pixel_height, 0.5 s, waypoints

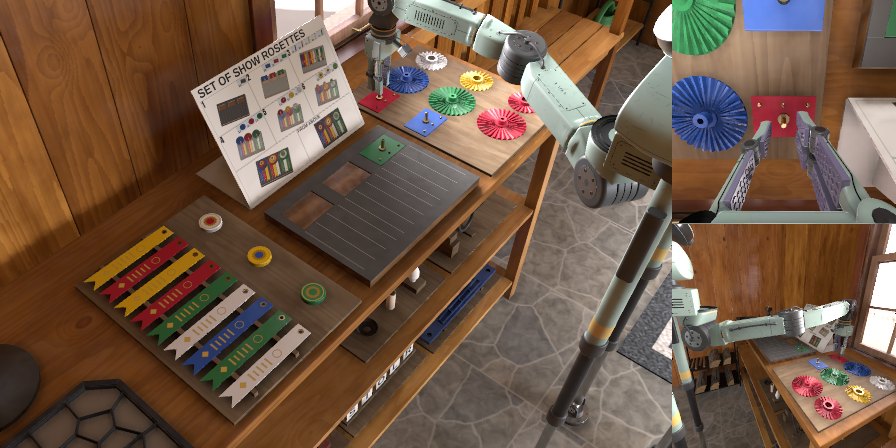R 118 1064 1541, 0 100 0, -65 0 -76, 31. Base. Camera 1132, 0 72 69, 100 0 0

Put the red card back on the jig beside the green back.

R379092032500500500500
